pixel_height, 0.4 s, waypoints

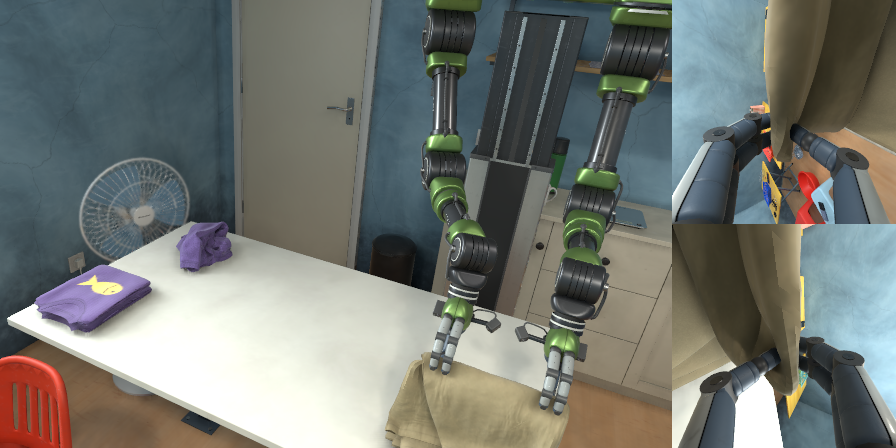R 244 620 717, -36 51 -78, -22 -86 -46, 7, tips 0 -10 141, 12 14 146, -12 14 146. L 422 620 635, -37 51 -78, 21 86 46, 7, tips 0 12 142, 12 -13 145, -12 -12 146. Base. Camera 798, 3 42 91, 100 -7 0

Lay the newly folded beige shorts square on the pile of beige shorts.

R441371115493500503493t500516492i500482492m500482492 L542408115493499503493t500481491i500517493m500519491 B500500500
